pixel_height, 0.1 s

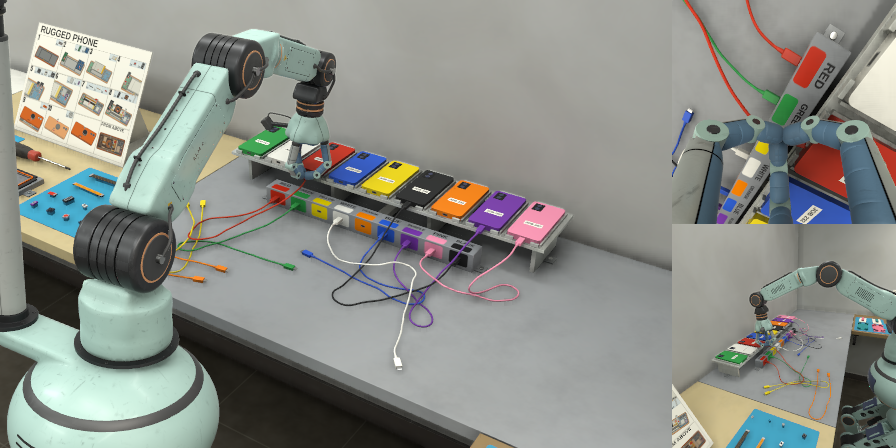R -75 932 1706, -11 99 -11, 58 15 80, 1, tips 0 -9 132, 6 3 132, -10 0 133. Base. Camera 1019, 0 53 85, 100 0 0

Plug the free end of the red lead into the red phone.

R302176086500500500499t500502499i498499499m506505497 B500500500
